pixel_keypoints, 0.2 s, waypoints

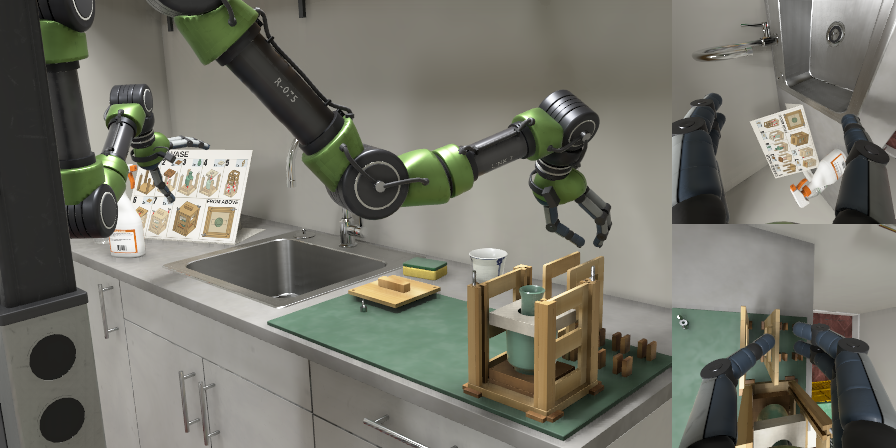R 436 23 1287, 55 77 33, 69 -20 -70, 20, tips 0 -19 145, 12 18 146, -12 18 147. L -360 -128 1784, 53 35 77, -50 87 -5, 126, tips 0 75 145, 12 -74 147, -12 -74 147. Base. Camera 559, -5 -97 -23

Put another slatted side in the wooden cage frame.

R739429510743522509767523505t500500500i500500500m500500500 L314388500i500500500m500500500 B500500500
